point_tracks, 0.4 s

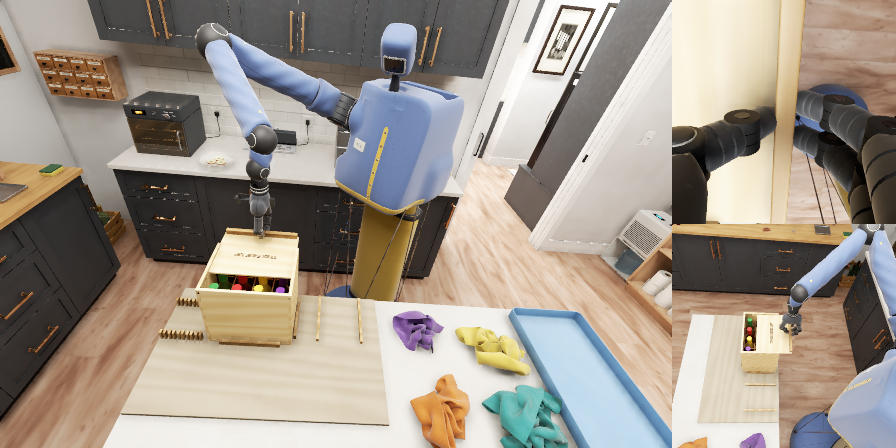R -277 27 1143, -11 78 62, 1 -62 78, 9, tips 0 -16 176, 15 16 178, -15 16 178. Base. Camera 1016, 9 -80 -59
0: (259.4, 204.2, 1.068)
1: (260.2, 232.8, 1.131)
2: (261.8, 227.8, 1.154)
3: (0.000, -0.016, 0.176)
4: (0.015, 0.016, 0.178)
5: (-0.015, 0.016, 0.178)
base: (0.000, 0.000, 0.000)

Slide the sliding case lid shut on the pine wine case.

0: (256.0, 214.0, 1.020)
1: (257.1, 242.6, 1.086)
2: (258.3, 238.9, 1.102)
3: (0.000, 0.012, 0.160)
4: (0.015, -0.008, 0.168)
5: (-0.015, -0.008, 0.167)
